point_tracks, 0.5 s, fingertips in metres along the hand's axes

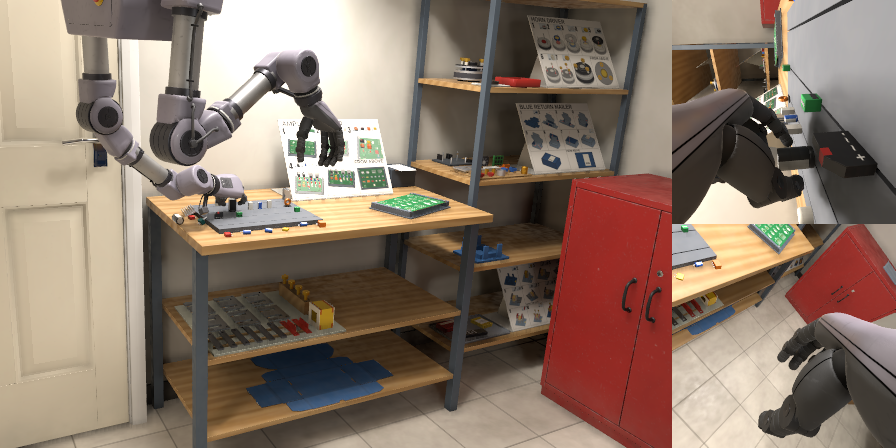R -54 -154 1565, -17 98 9, 68 5 73, 60, tips 15 9 125, 24 84 126, 5 84 125, -14 85 122, -36 84 110. L -327 -69 2082, -14 31 94, -96 20 -21, 20, tips 15 -22 124, 23 -71 125, 5 -44 74, -11 -40 65, -27 -37 59. Base. Camera 564, 6 -96 -27
0: (320.2, 106.9, 1.554)
1: (299.7, 155.6, 1.536)
2: (323.7, 159.8, 1.594)
3 thumb: (0.015, 0.009, 0.125)
4 index: (0.024, 0.084, 0.126)
5 middle: (0.005, 0.084, 0.125)
6 ring: (-0.014, 0.085, 0.122)
7 little: (-0.036, 0.084, 0.110)
10: (230.4, 186.9, 1.969)
11: (224.4, 202.1, 2.078)
12: (237.2, 199.6, 2.086)
13 thumb: (0.015, -0.022, 0.124)
14 index: (0.023, -0.071, 0.125)
15 middle: (0.005, -0.044, 0.074)
16 ring: (-0.011, -0.040, 0.065)
17 little: (-0.027, -0.037, 0.059)
base: (0.000, 0.000, 0.000)

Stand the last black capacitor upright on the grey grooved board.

0: (320.1, 106.9, 1.555)
1: (299.5, 155.6, 1.536)
2: (323.6, 159.7, 1.595)
6 ring: (-0.015, 0.086, 0.122)
10: (229.3, 170.4, 1.944)
11: (223.4, 186.7, 2.053)
12: (236.2, 184.2, 2.061)
13 thumb: (0.015, -0.022, 0.125)
14 index: (0.023, -0.071, 0.126)
17 little: (-0.027, -0.037, 0.058)
